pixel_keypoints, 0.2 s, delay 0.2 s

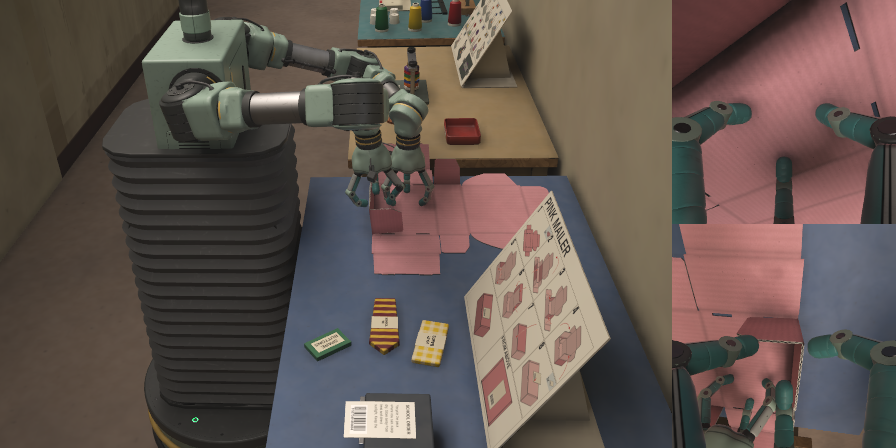R 96 -56 1713, 14 83 54, -85 -18 50, 50, tips 0 -34 136, 28 16 135, -29 17 135. L 184 -70 1878, 4 84 54, 6 -54 84, 68, tips 0 42 144, 36 -21 144, -36 -21 144. Base. Camera 980, -4 -84 -54

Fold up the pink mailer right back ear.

R546405485558479486540463490t500501497i498499498m502499498 L569405506568452507569481504t500502501i496497501m494497501 B500500500
